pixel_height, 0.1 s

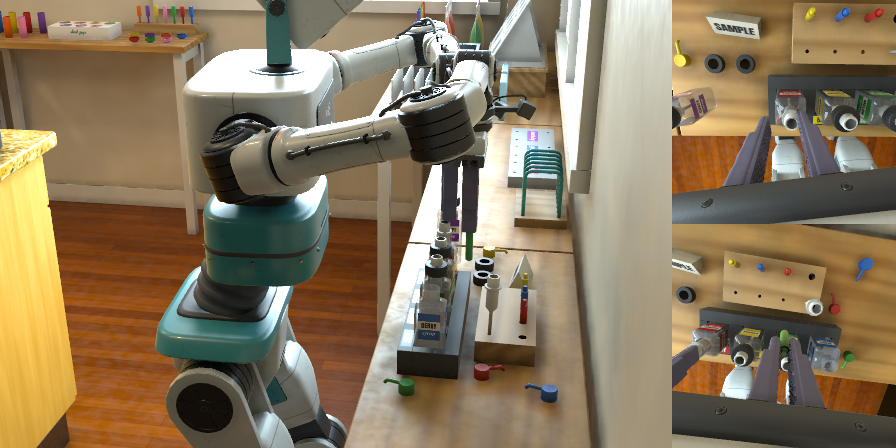R 214 592 1425, 1 100 -1, -20 0 -98, 11. L 198 631 1584, 0 100 0, -4 0 -100, 34. Base. Camera 815, -1 38 92, 100 2 0

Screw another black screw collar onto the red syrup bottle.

R444211243500500501496 L456203185500456500524 B500500500
